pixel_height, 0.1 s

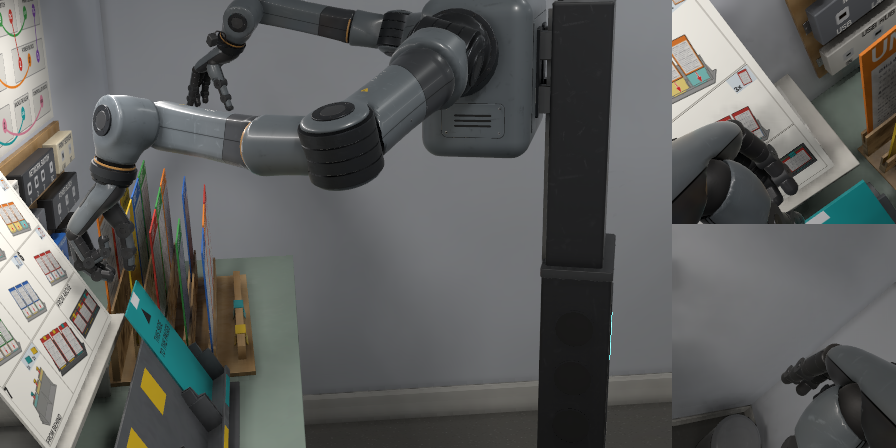R -295 332 2141, 0 100 0, -75 0 66, 96, tips 17 -13 122, 29 106 123, 6 107 125, -18 107 121. L -339 442 1328, 33 94 6, 94 -34 8, 15, tips 17 -31 124, 25 -63 125, 6 -62 124, -13 -41 66. Base. Camera 689, -1 28 96, 100 4 0

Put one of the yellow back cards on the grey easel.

R210102357 L115243274499500509501t500500500i500499500m500500500r500500500 B500500500
